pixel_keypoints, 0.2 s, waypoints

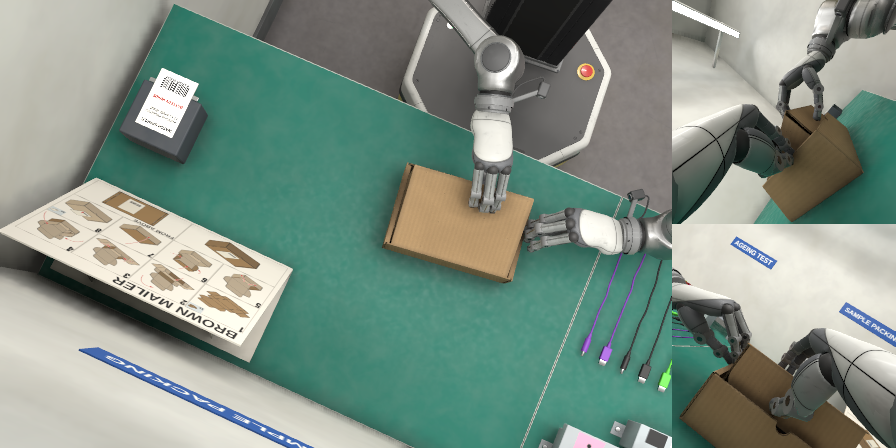R 268 -52 1317, -7 73 68, -9 67 -73, 42, tips 14 20 134, 25 79 135, 7 78 135, -11 75 131. L 353 18 1340, -79 21 58, 61 28 74, 0, tips 18 -49 133, 25 -61 137, 6 -56 135, -11 -51 132. Base. Camera 1414, 0 -14 -99

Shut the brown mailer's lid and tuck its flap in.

R657366506642416514642457517t500499500i500500499m500500500r500500500 L757492504695515504690511504t500496499i499509497m500501500r500500500 B500500500
